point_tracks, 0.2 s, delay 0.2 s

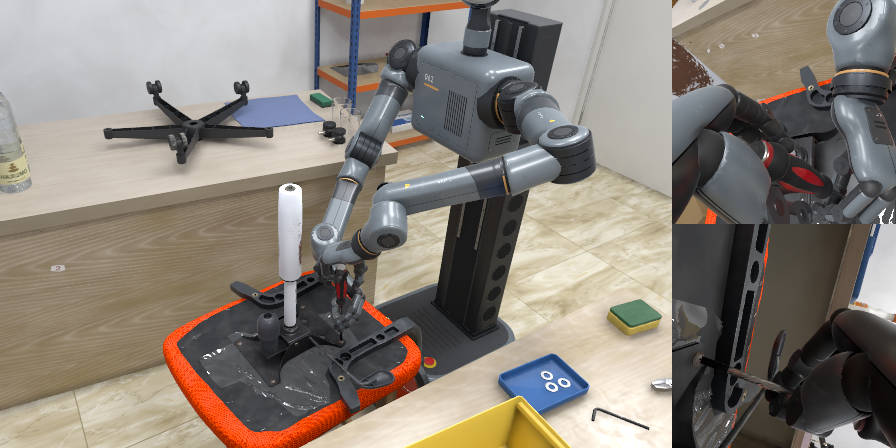R 8 237 1287, -33 85 -41, 93 22 -30, 0, tips 16 43 123, 24 51 125, 6 50 124, -12 46 120. L 14 128 1215, 0 81 58, 90 25 -36, 44, tips 17 -17 123, 26 -77 124, 6 -77 124, -13 -40 66. Camera 1584, 3 -84 -54
0: (354.5, 278.1, 1.336)
1: (334.4, 322.6, 1.290)
2: (342.3, 324.9, 1.284)
3: (0.016, 0.043, 0.123)
4: (0.024, 0.051, 0.125)
5: (0.006, 0.050, 0.124)
6: (-0.012, 0.046, 0.120)
10: (341.7, 237.3, 1.145)
11: (354.7, 284.7, 1.203)
12: (328.5, 276.4, 1.226)
13: (0.017, -0.017, 0.123)
14: (0.026, -0.077, 0.124)
15: (0.006, -0.077, 0.124)
16: (-0.013, -0.040, 0.066)

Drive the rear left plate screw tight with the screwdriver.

0: (354.6, 278.2, 1.336)
1: (334.5, 322.6, 1.291)
2: (342.4, 324.9, 1.285)
3: (0.019, 0.059, 0.117)
4: (0.023, 0.040, 0.121)
5: (0.006, 0.046, 0.122)
6: (-0.013, 0.046, 0.120)
10: (341.7, 236.6, 1.147)
11: (355.8, 279.4, 1.218)
12: (327.0, 279.7, 1.217)
14: (0.026, -0.077, 0.125)
15: (0.006, -0.078, 0.124)
16: (-0.013, -0.040, 0.067)
